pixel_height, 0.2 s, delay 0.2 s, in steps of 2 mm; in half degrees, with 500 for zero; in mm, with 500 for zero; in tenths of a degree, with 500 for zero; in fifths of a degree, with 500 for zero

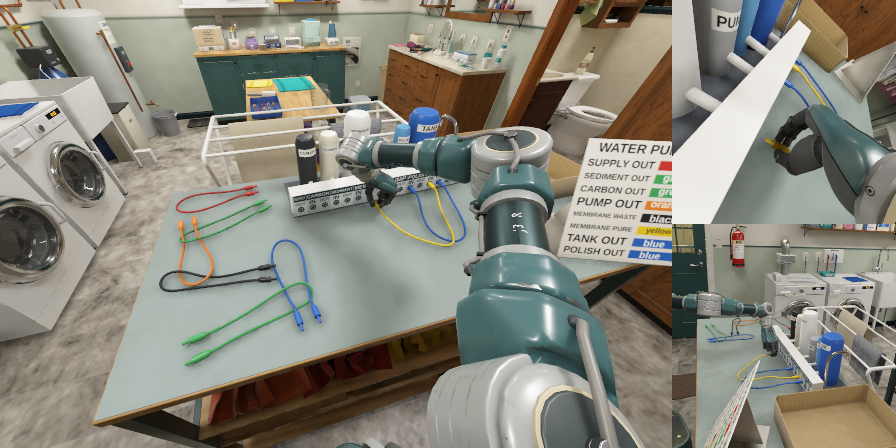R 126 479 606, -6 100 5, 96 4 29, 9, tips 15 35 123, 23 58 125, 6 59 124, -10 43 56, -22 42 51. Base. Head -36 43. Camera 1380, 0 68 73, 100 0 0

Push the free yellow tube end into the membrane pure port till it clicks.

R375201450500500500491t501514495i499493498m500492496r500500499l501499501 B500500500
